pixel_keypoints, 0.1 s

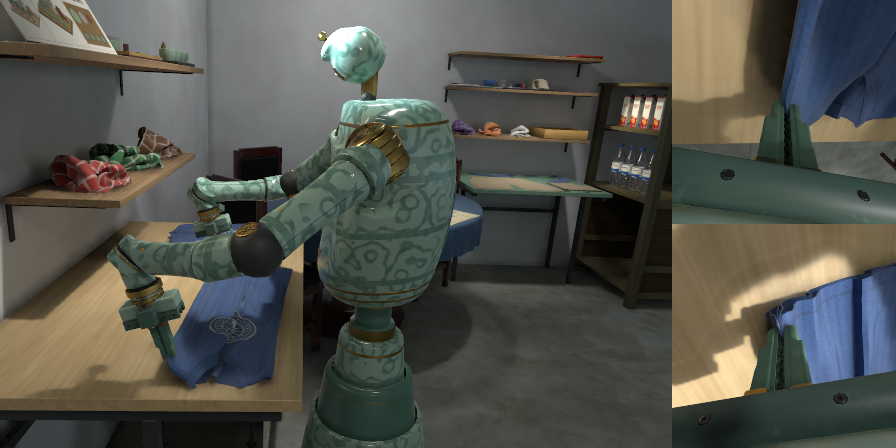R -369 96 1646, 23 94 25, 97 -23 -1, 3. L -343 260 1044, 23 93 28, 97 -24 -1, 3. Base. Camera 1397, 5 -96 -26

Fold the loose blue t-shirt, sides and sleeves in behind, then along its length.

R371496501380548501384547501 L306618502331693502322697502 B500500500
